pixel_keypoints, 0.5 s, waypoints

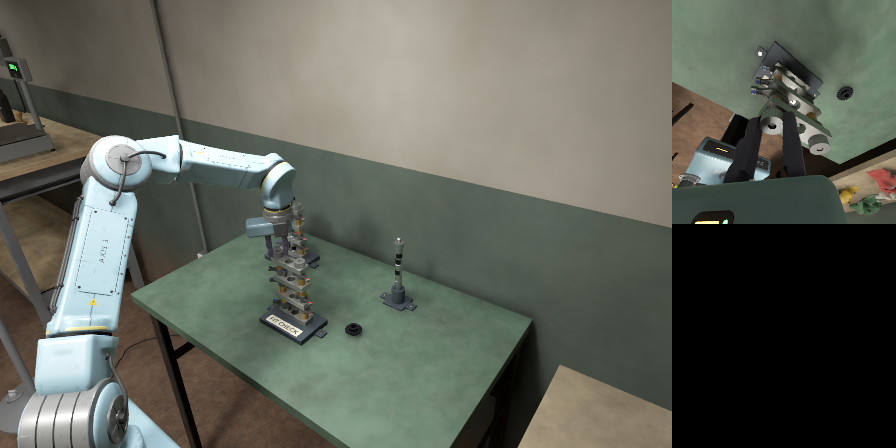R -129 62 1100, 5 87 48, 98 -13 13, 24. Base. Camera 767, -5 -88 -47

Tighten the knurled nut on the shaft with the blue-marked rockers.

R439475492442538501446542483 B500500500
